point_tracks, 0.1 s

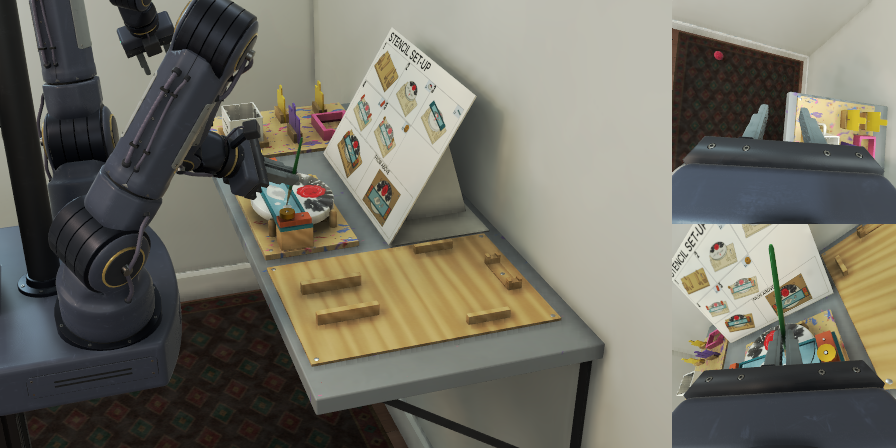R -81 -84 1700, 75 19 63, 23 82 -52, 5. L -381 -345 2108, 9 49 87, 92 -38 12, 45. Base. Camera 838, -1 -88 -47
0: (231.9, 159.1, 1.624)
1: (287.0, 169.2, 1.706)
2: (289.9, 180.5, 1.693)
10: (143.2, 25.6, 2.004)
11: (171.9, 57.4, 2.112)
12: (143.6, 68.2, 2.104)
base: (0.000, 0.000, 0.000)

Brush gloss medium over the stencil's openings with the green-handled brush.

0: (232.2, 161.3, 1.623)
1: (287.5, 172.2, 1.704)
2: (289.9, 181.6, 1.694)
10: (143.1, 25.7, 2.004)
11: (171.8, 57.4, 2.112)
12: (143.6, 68.2, 2.104)
